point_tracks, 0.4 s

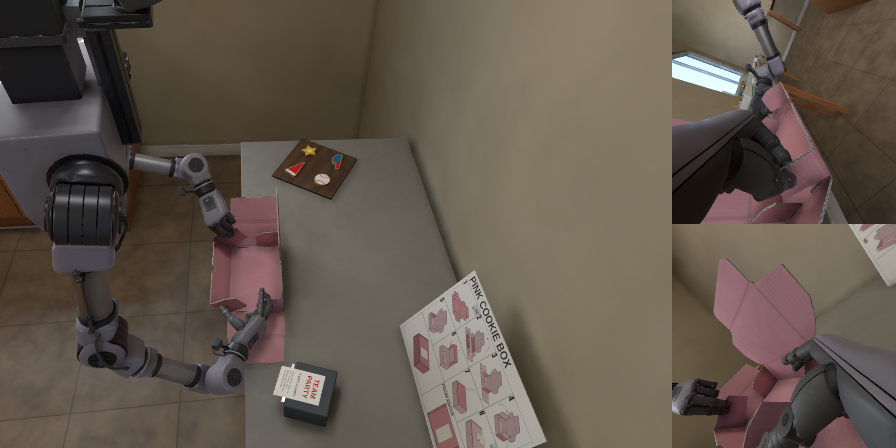R -256 215 1337, -40 -63 67, 91 -33 23, 96, tips 15 -12 123, 26 105 125, 5 107 125, -11 40 66, -27 38 60. L -331 26 1487, 44 59 67, -15 -69 71, 0, tips 15 -38 125, 21 -53 125, 5 -53 126, -11 -40 66, -27 -38 59. Base. Camera 1252, 8 -64 -76
0: (254.9, 334.3, 1.256)
1: (222.2, 308.3, 1.324)
2: (262.4, 292.8, 1.350)
3: (0.015, -0.012, 0.123)
4: (0.026, 0.105, 0.125)
5: (0.005, 0.107, 0.125)
6: (-0.011, 0.040, 0.066)
7: (-0.027, 0.038, 0.060)
10: (203.1, 207.7, 1.406)
11: (227.5, 229.3, 1.494)
12: (227.5, 233.8, 1.480)
13: (0.015, -0.038, 0.125)
14: (0.021, -0.053, 0.125)
15: (0.005, -0.053, 0.126)
16: (-0.011, -0.040, 0.066)
17: (-0.027, -0.038, 0.059)
base: (0.000, 0.000, 0.000)

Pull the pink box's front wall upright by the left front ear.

0: (254.8, 335.5, 1.261)
1: (221.8, 309.0, 1.326)
2: (262.2, 294.5, 1.357)
5: (0.005, 0.105, 0.126)
6: (-0.011, 0.040, 0.067)
10: (222.4, 205.0, 1.410)
11: (236.0, 230.2, 1.501)
12: (236.1, 234.8, 1.487)
13: (0.018, -0.065, 0.114)
14: (0.020, -0.043, 0.120)
15: (0.005, -0.040, 0.119)
16: (-0.011, -0.040, 0.061)
17: (-0.027, -0.038, 0.056)
